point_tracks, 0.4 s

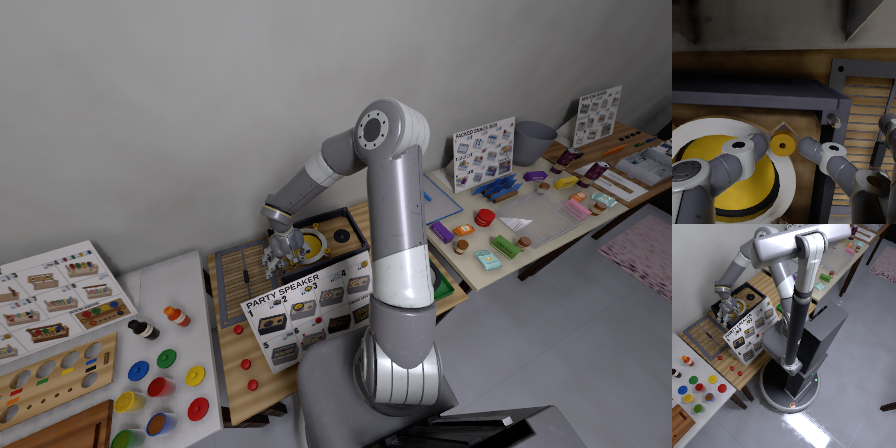R -164 136 905, 0 64 77, -93 29 -24, 29, tips 0 -28 176, 30 98 175, 0 25 178, -30 99 174. Base. Camera 940, 0 -64 -77
0: (286.2, 240.8, 0.812)
1: (297.6, 257.3, 0.910)
2: (284.8, 261.6, 0.899)
3: (0.000, -0.028, 0.176)
4: (0.030, 0.098, 0.175)
5: (0.000, 0.025, 0.178)
6: (-0.030, 0.099, 0.174)
base: (0.000, 0.000, 0.000)

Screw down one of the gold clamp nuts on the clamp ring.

0: (285.5, 238.0, 0.801)
1: (297.4, 255.0, 0.899)
2: (283.9, 259.5, 0.887)
4: (0.030, 0.118, 0.162)
5: (0.000, 0.026, 0.178)
6: (-0.030, 0.119, 0.162)
